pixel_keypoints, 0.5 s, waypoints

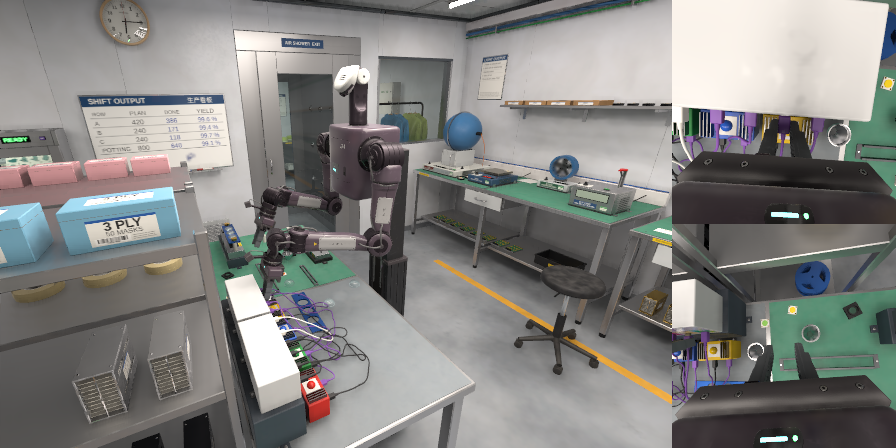R -333 80 1342, -35 93 7, -45 -23 86, 30. L -250 250 1147, -22 95 24, -43 -32 84, 16. Base. Camera 790, -2 -93 -36

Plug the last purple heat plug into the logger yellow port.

R430487500 L430559493423603487425607498 B500500500
